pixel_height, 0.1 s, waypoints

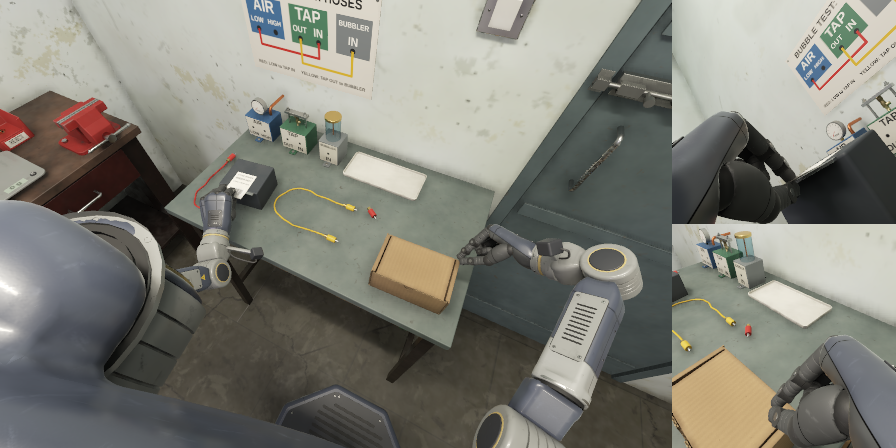R 276 575 314, -63 78 -2, -3 0 100, 0, tips 15 40 124, 17 52 126, 7 44 68, -10 41 60, -21 40 55. L -280 627 536, -4 47 88, 2 88 -47, 0, tips 15 -41 124, 16 -54 126, 7 -44 72, -10 -40 64, -21 -40 58. Base. Head 26 55. Camera 706, 0 82 57, 100 0 0

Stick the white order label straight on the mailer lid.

R464257131t500504499i500497499m500500501r501499500l501500500 L231192083500500500500t500496499i501508497m500500497r500500497l500500498 B500500500
